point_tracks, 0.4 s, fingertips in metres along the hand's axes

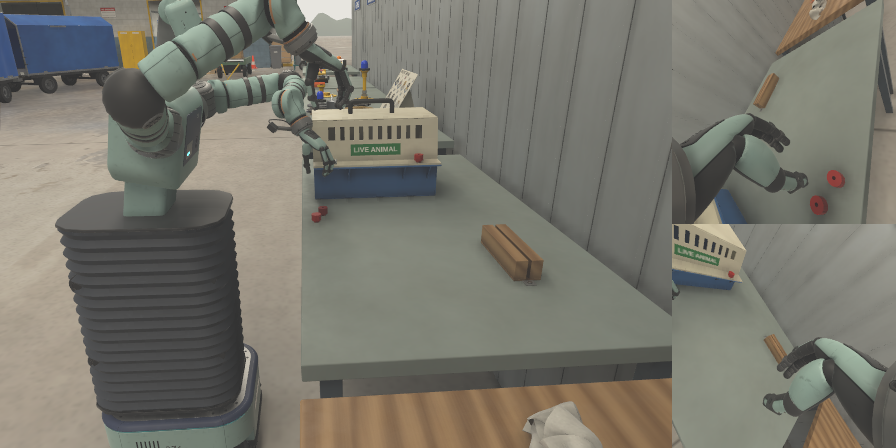R -17 -234 930, 2 93 37, 93 -15 33, 33, tips 12 16 104, 18 62 105, 3 62 105. L -53 -147 1333, 2 93 37, -86 -17 48, 42, tips 13 -12 105, 18 -66 106, 3 -66 105. Base. Camera 507, -2 -93 -37
0: (325.0, 36.1, 0.886)
1: (313.3, 103.4, 0.922)
2: (339.3, 101.6, 0.939)
3 thumb: (0.012, 0.016, 0.104)
4 index: (0.018, 0.062, 0.105)
5 middle: (0.003, 0.062, 0.105)
10: (314.4, 126.6, 1.289)
11: (306.7, 168.6, 1.348)
12: (325.4, 171.3, 1.318)
13 thumb: (0.013, -0.012, 0.105)
14 index: (0.018, -0.066, 0.106)
15 middle: (0.003, -0.066, 0.105)
base: (0.000, 0.000, 0.000)

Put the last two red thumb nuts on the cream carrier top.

0: (324.9, 36.1, 0.886)
1: (313.3, 103.4, 0.922)
2: (339.2, 101.6, 0.939)
4 index: (0.017, 0.062, 0.105)
10: (312.8, 157.7, 1.321)
11: (305.3, 197.4, 1.381)
12: (323.7, 200.6, 1.350)
14 index: (0.018, -0.067, 0.106)
15 middle: (0.004, -0.066, 0.105)
